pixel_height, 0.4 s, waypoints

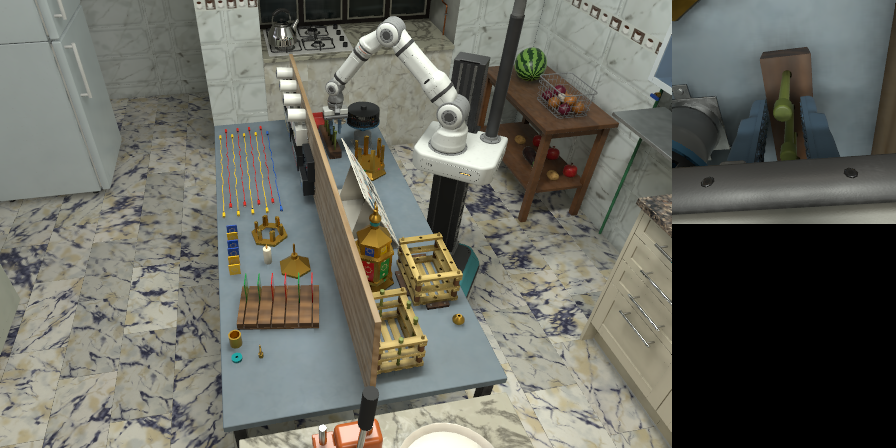R 1 1227 2157, 1 100 0, -98 1 -19, 26. Base. Camera 1369, 0 64 77, 100 0 0

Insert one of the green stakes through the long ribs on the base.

R334130143500500500482 B500500500
